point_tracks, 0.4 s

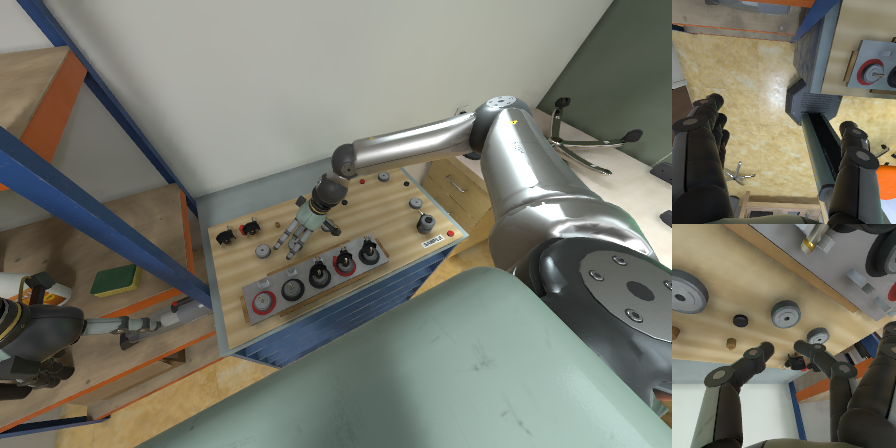R -113 21 719, -45 46 77, -44 63 -64, 22, tips 0 -21 145, 23 102 129, 0 19 147, -23 102 129. L -409 214 393, 0 58 81, 90 -35 25, 126, tips 0 76 145, 23 -74 147, 0 -74 147, -23 -74 147. Base. Camera 1550, 0 -58 -81
0: (313.7, 210.5, 0.628)
1: (303.1, 225.2, 0.733)
2: (296.1, 233.7, 0.706)
3: (0.000, -0.021, 0.145)
4: (0.023, 0.102, 0.129)
5: (0.000, 0.019, 0.147)
6: (-0.023, 0.102, 0.129)
10: (25.3, 331.6, 0.296)
11: (148.2, 325.3, 0.412)
12: (51.0, 366.1, 0.375)
13: (0.000, 0.076, 0.145)
14: (0.023, -0.074, 0.147)
15: (0.000, -0.074, 0.147)
16: (-0.023, -0.074, 0.147)
base: (0.000, 0.000, 0.000)

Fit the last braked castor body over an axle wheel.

0: (280.2, 201.1, 0.651)
1: (275.2, 216.6, 0.757)
2: (267.6, 224.6, 0.731)
5: (0.000, 0.019, 0.146)
6: (-0.023, 0.102, 0.130)
10: (25.1, 331.6, 0.296)
11: (148.0, 325.2, 0.412)
12: (50.9, 366.0, 0.375)
